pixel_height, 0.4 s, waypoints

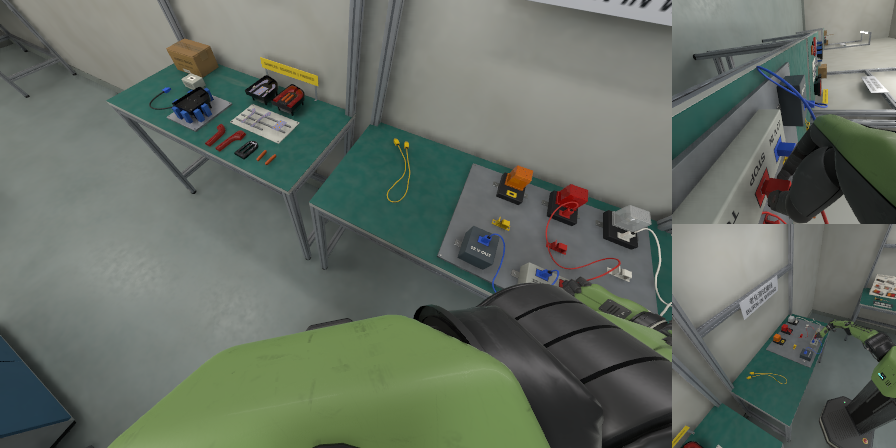R 676 642 161, 35 66 67, -87 -3 48, 5, tips 17 32 124, 16 58 125, 7 46 63, -11 43 56. Base. Camera 707, 0 87 49, 100 0 0

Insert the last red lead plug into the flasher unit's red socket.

R571285062500501499495t503526490i506472487m500500500r500500499 B500500500
